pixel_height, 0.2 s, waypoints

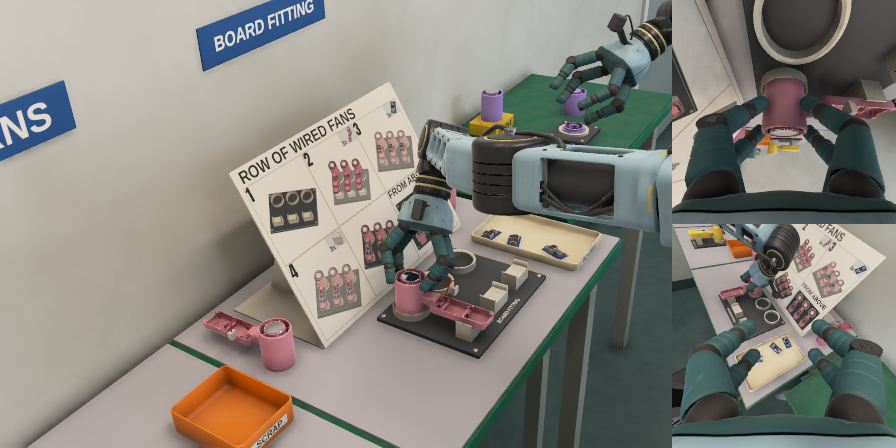R 359 495 1209, -82 52 -24, -37 -16 91, 57, tips 19 -36 131, 19 36 131, -19 36 131, -19 -36 131. L 67 691 999, -29 80 -52, 87 -1 -49, 31, tips 19 24 130, 19 -23 130, -19 -28 131, -19 29 131. Base. Camera 752, -4 50 86, 100 8 0

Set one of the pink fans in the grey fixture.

R573099258500500500501t500499500i500500500m500500500r500500500 L411280060500500500515t500510501i500490501m500491500r500509500 B500500500
